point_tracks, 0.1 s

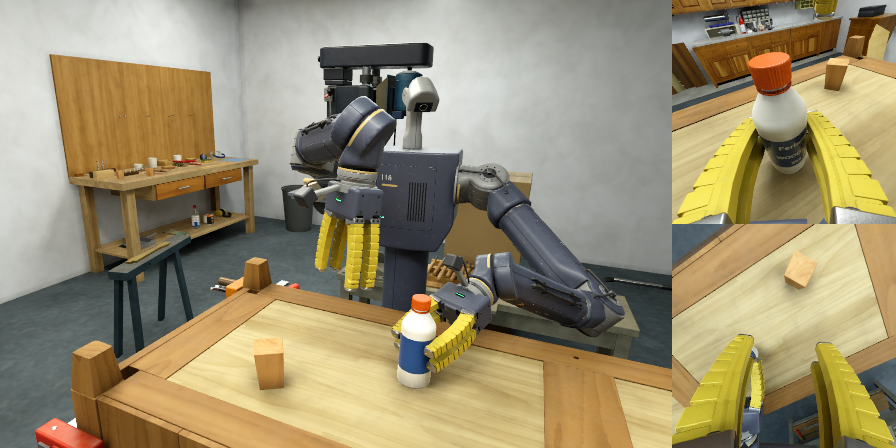R 11 87 706, -13 97 20, -50 -24 83, 75. L 128 206 699, -75 44 -49, -62 -23 75, 50. Camera 1502, 2 -96 -27
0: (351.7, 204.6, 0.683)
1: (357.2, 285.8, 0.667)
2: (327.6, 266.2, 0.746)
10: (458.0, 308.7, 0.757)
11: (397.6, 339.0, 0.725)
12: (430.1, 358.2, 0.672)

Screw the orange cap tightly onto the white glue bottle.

0: (335.1, 207.7, 0.685)
1: (346.3, 288.0, 0.670)
2: (306.0, 271.4, 0.734)
10: (457.6, 309.7, 0.758)
11: (399.3, 341.2, 0.722)
12: (427.3, 357.9, 0.676)
